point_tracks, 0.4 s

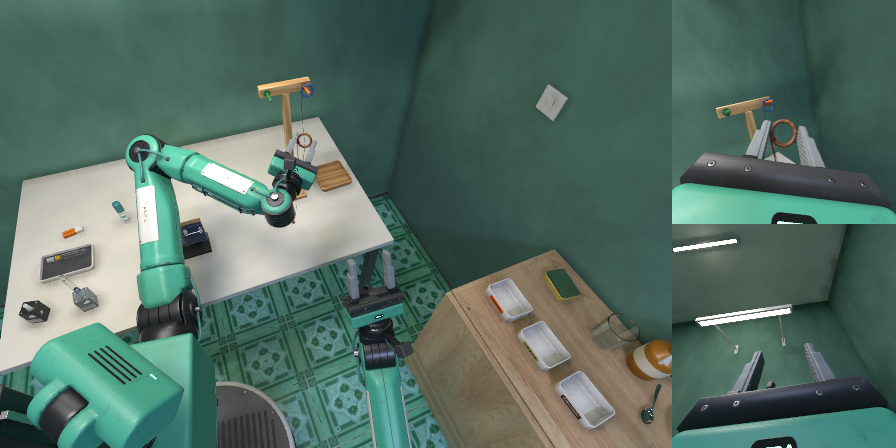R 63 72 668, -12 -92 -36, 94 -22 25, 60. L -82 -212 917, 24 -85 47, 90 38 21, 39. Camera 1025, 4 -61 -79
0: (373.7, 314.4, 0.711)
1: (348.7, 266.5, 0.658)
2: (387.9, 256.0, 0.678)
10: (289.0, 177.2, 0.861)
11: (313.6, 145.4, 0.924)
12: (292.6, 135.7, 0.911)

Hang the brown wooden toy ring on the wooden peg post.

0: (373.7, 314.4, 0.711)
1: (348.7, 266.5, 0.657)
2: (388.0, 256.0, 0.677)
10: (277.0, 169.0, 0.880)
11: (290.0, 133.4, 0.938)
12: (282.7, 130.6, 0.932)
